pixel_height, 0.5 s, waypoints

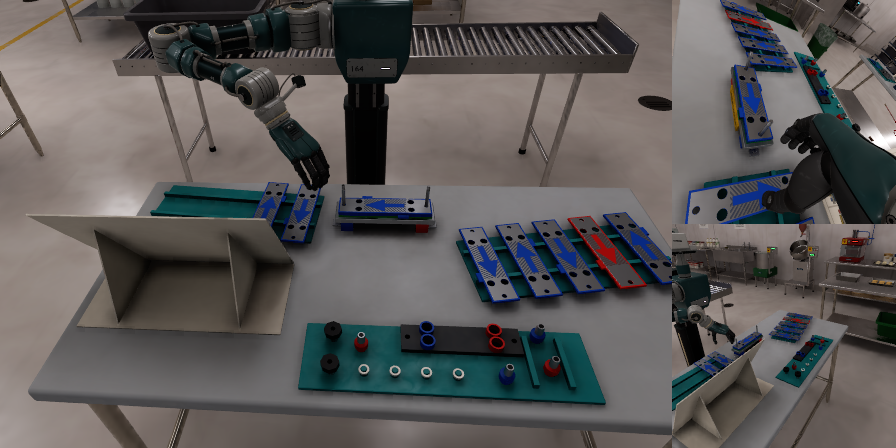R -84 612 881, 7 99 9, 73 1 -68, 67, tips 15 6 125, 21 88 126, 4 88 126, -13 88 122, -28 89 109. Base. Camera 751, -2 66 75, 100 4 0

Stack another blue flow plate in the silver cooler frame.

R265195062501432500499t500500500i500501500r500499500l500500500 B500500500
